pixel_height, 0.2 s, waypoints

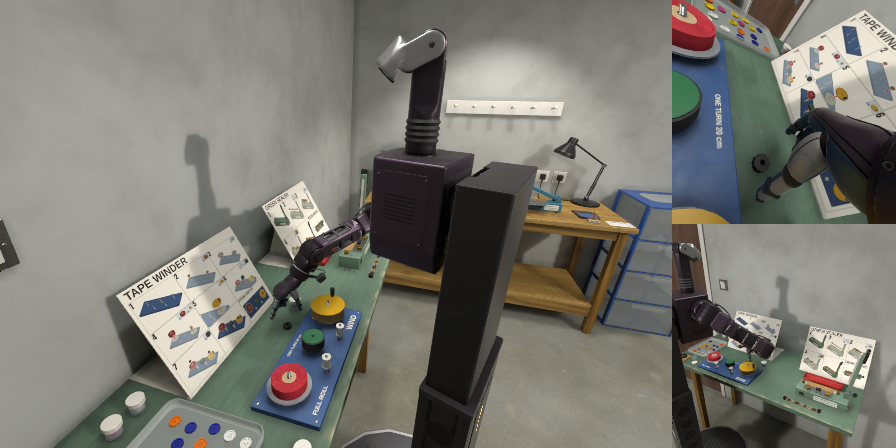R -146 624 810, 0 100 0, -88 0 -47, 54, tips 12 -6 105, 12 85 105, 6 36 62, -8 34 55, -18 33 50. Base. Camera 686, 0 38 93, 100 -1 0

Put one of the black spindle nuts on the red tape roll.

R286315046500501500484t500512500i500489500m500500500r500500499l500500500 B500500500
